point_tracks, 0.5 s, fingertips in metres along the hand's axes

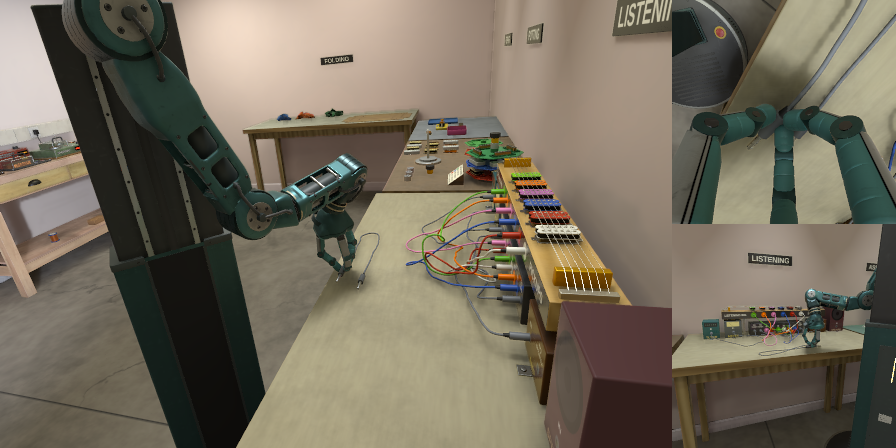R 23 102 974, 26 90 36, 94 -16 -29, 6, tips 0 -17 152, 7 4 149, -8 4 150. Base. Camera 505, -10 -92 -38
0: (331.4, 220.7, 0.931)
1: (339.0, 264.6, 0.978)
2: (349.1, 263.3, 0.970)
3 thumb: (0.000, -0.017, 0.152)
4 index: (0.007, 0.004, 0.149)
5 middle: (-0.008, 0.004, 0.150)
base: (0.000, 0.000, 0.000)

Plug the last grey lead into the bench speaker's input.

0: (309.7, 235.4, 0.830)
1: (335.5, 275.6, 0.883)
2: (343.0, 272.1, 0.877)
3 thumb: (0.000, 0.003, 0.142)
4 index: (-0.009, -0.005, 0.137)
5 middle: (0.011, -0.006, 0.136)
